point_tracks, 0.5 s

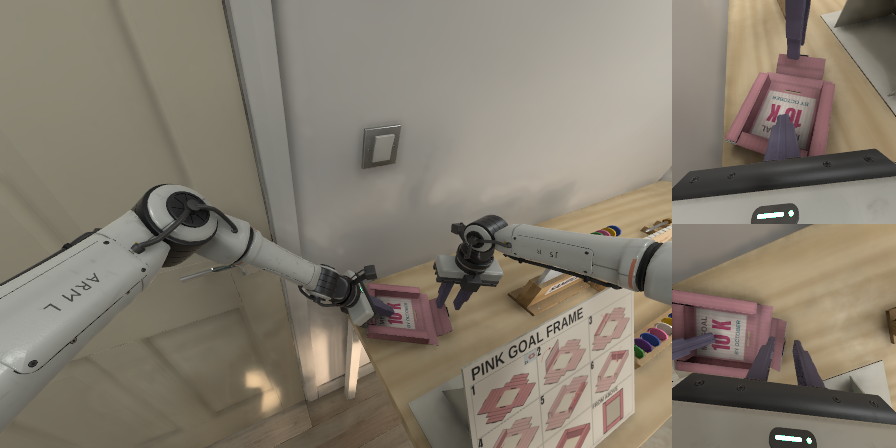R 300 211 643, 2 75 66, 99 6 -10, 34. L 144 241 665, 67 45 59, 29 58 -76, 0. Base. Camera 611, 0 -80 -60
0: (462.2, 275.0, 0.563)
1: (437.0, 301.2, 0.645)
2: (458.0, 303.1, 0.640)
10: (360.9, 298.6, 0.594)
11: (388.7, 313.3, 0.658)
12: (385.4, 307.1, 0.673)
base: (0.000, 0.000, 0.000)

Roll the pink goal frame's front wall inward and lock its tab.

0: (445.4, 277.6, 0.575)
1: (423.7, 303.1, 0.658)
2: (444.3, 304.6, 0.652)
10: (360.5, 301.1, 0.600)
11: (387.4, 315.8, 0.664)
12: (384.2, 309.6, 0.680)
